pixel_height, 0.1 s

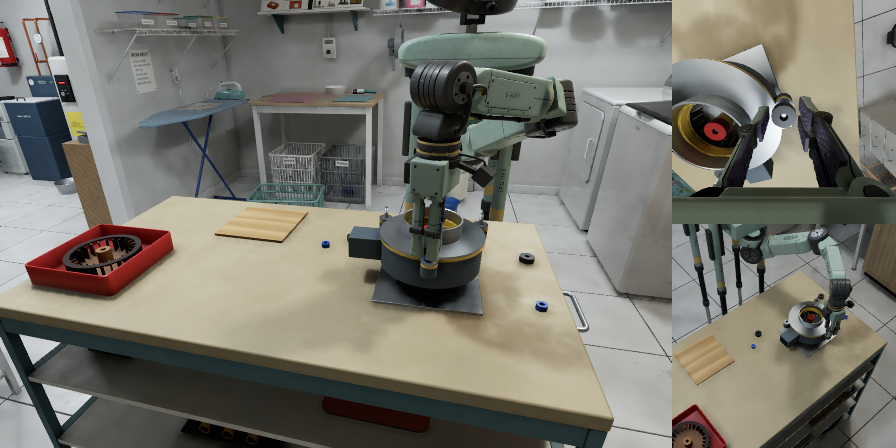R 148 311 587, 0 100 0, -55 0 -84, 37. Base. Camera 456, -1 42 91, 100 3 0

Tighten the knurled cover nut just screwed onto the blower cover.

R430241146500445501500
